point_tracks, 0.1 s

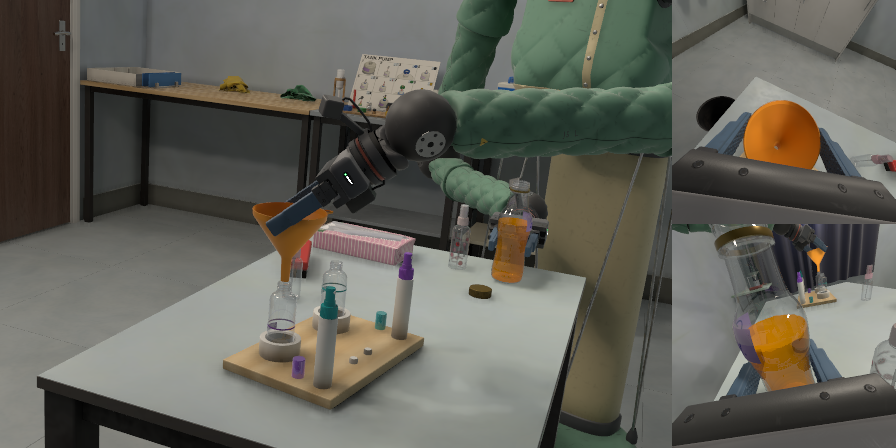R 333 44 1464, -37 33 -87, -93 -16 33, 58. L -66 -11 989, -82 53 23, 11 -24 96, 88. Base. Camera 449, 9 -96 -25
0: (519.2, 224.9, 1.569)
1: (529.7, 249.4, 1.452)
2: (489.0, 242.3, 1.477)
10: (360.6, 163.8, 0.962)
11: (290.9, 205.3, 1.041)
12: (276.1, 224.6, 0.937)
base: (0.000, 0.000, 0.000)

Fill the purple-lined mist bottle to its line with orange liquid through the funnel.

0: (519.3, 224.6, 1.569)
1: (528.7, 249.0, 1.452)
2: (490.0, 242.3, 1.477)
10: (360.6, 167.8, 0.964)
11: (290.8, 209.1, 1.042)
12: (276.4, 228.4, 0.940)
